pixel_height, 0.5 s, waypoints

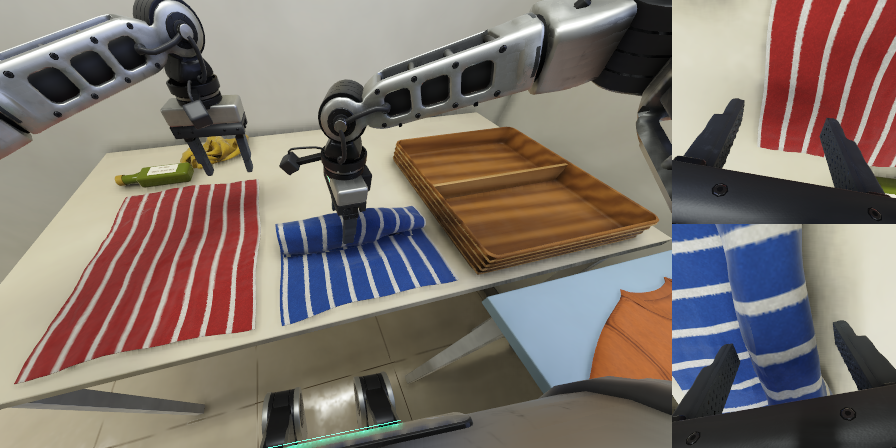R 12 331 302, 0 100 -1, -24 1 97, 81. L -213 258 379, 0 100 0, -99 0 -16, 66. Base. Head -9 49. Camera 390, 0 75 66, 100 0 0

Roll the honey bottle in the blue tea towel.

R342222051 L228165132 B500500500
